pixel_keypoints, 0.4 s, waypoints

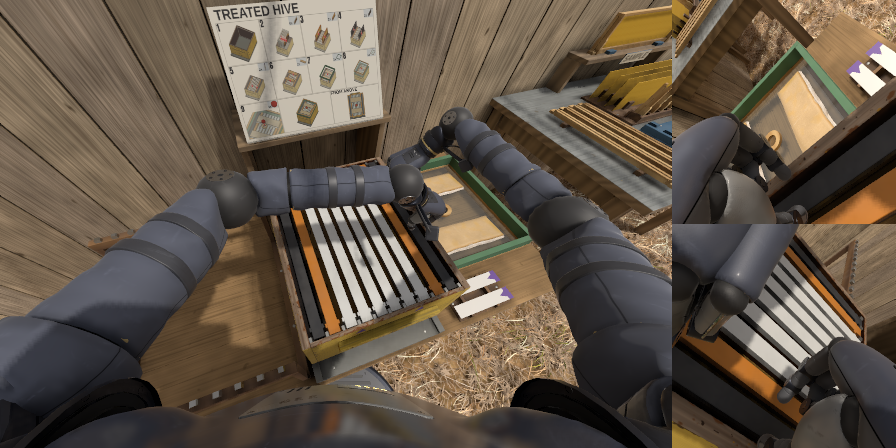R 179 -105 714, -4 46 89, -95 26 -18, 19, tips 15 23 125, 15 69 125, 6 44 73, -10 40 65, -21 40 59. L 220 2 638, -5 47 88, -95 26 -19, 14, tips 15 -27 124, 15 -68 126, 6 -43 70, -10 -40 63, -21 -39 57. Base. Head 0 54. Camera 807, 0 -58 -81

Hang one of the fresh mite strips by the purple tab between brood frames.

R584404416575448426564450432t500502500i500499500m500499501r500500500l501500500 L587454461559498459566496459t501489497i502514497m500499503r500500502l500500502 B500500500
